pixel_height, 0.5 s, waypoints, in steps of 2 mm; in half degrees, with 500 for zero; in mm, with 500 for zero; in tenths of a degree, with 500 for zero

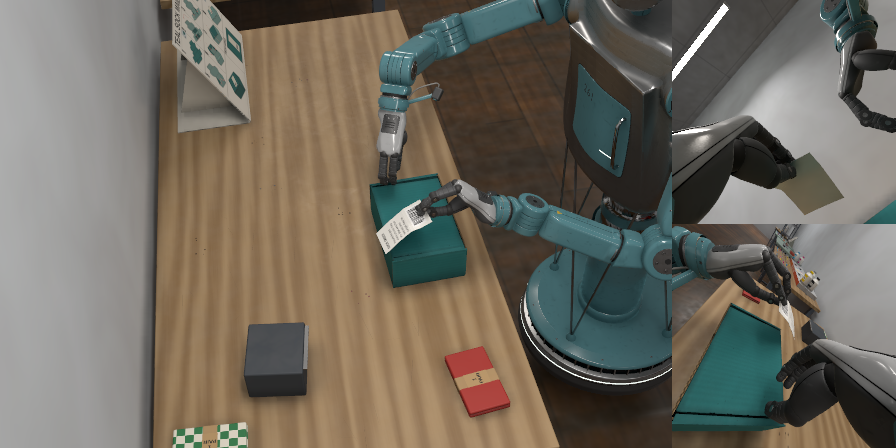R 41 1202 1350, 0 100 0, -32 0 -95, 31, tips 15 24 124, 21 70 125, 5 70 125. L 93 1161 1187, -95 26 -17, 25 97 5, 0, tips 14 -42 124, 21 -50 126, 4 -54 125. Base. Camera 2119, -5 71 71, 100 7 0

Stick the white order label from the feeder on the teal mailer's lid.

R393171459t500500500i500501500m500500500 L429176475500501500500t508482493i499513495m500506497 B500500500
